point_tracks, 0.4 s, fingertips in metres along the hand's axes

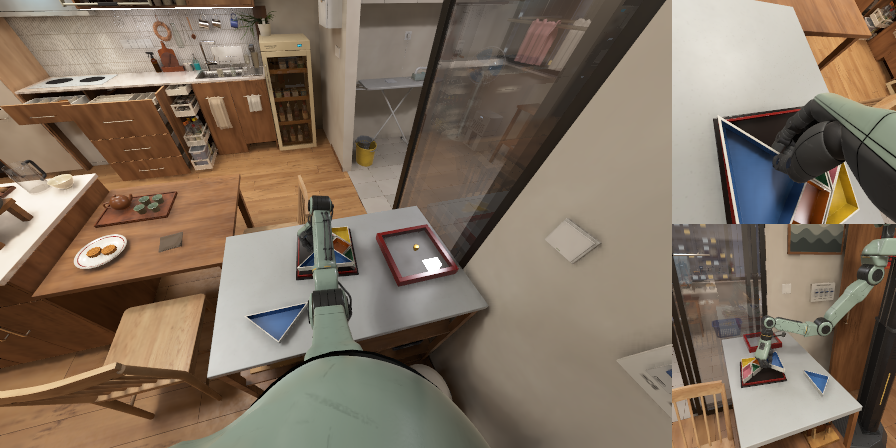R -91 113 958, 28 81 52, -72 -18 67, 0, tips 19 45 148, 30 62 149, 8 63 149, -13 52 67. Base. Camera 848, 0 -69 -72
0: (303.9, 227.0, 0.896)
1: (315.4, 250.0, 0.951)
2: (312.3, 248.8, 0.964)
3 thumb: (0.019, 0.045, 0.148)
4 index: (0.030, 0.062, 0.149)
5 middle: (0.008, 0.063, 0.149)
6 ring: (-0.013, 0.052, 0.067)
base: (0.000, 0.000, 0.000)

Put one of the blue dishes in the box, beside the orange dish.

0: (303.4, 227.5, 0.904)
1: (315.0, 250.7, 0.956)
2: (312.1, 249.5, 0.970)
3 thumb: (0.022, 0.065, 0.139)
4 index: (0.028, 0.052, 0.145)
5 middle: (0.007, 0.055, 0.144)
